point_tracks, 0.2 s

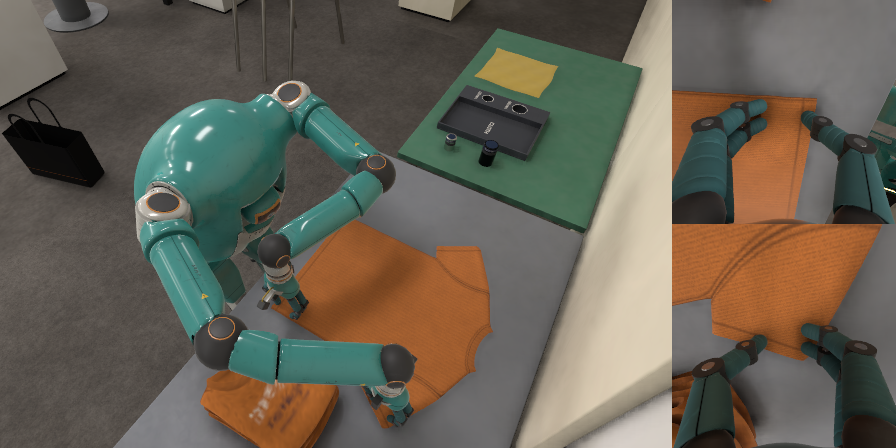R 104 392 944, 1 62 78, 76 51 -41, 37, tips 0 -28 146, 12 27 147, -12 27 147. L -125 205 1094, 1 63 77, -84 -41 35, 37, tips 0 28 145, 12 -27 147, -12 -27 147. Base. Camera 1000, 0 -63 -78
0: (387.5, 385.8, 0.850)
1: (372.3, 395.0, 0.955)
2: (393.5, 412.9, 0.932)
3: (0.000, -0.028, 0.146)
4: (0.012, 0.027, 0.147)
5: (-0.012, 0.027, 0.147)
10: (280.0, 279.1, 1.001)
11: (276.2, 299.2, 1.104)
12: (294.6, 310.0, 1.084)
13: (0.000, 0.028, 0.145)
14: (0.012, -0.027, 0.147)
15: (-0.012, -0.027, 0.147)
base: (0.000, 0.000, 0.000)

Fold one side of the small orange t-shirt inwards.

0: (387.5, 386.6, 0.852)
1: (376.2, 398.9, 0.954)
2: (389.1, 409.9, 0.940)
3: (0.000, -0.012, 0.141)
4: (0.012, 0.015, 0.144)
5: (-0.012, 0.015, 0.144)
10: (280.8, 280.0, 1.003)
11: (280.2, 302.0, 1.102)
12: (292.2, 309.0, 1.089)
13: (0.000, 0.014, 0.141)
14: (0.012, -0.016, 0.144)
15: (-0.012, -0.016, 0.144)
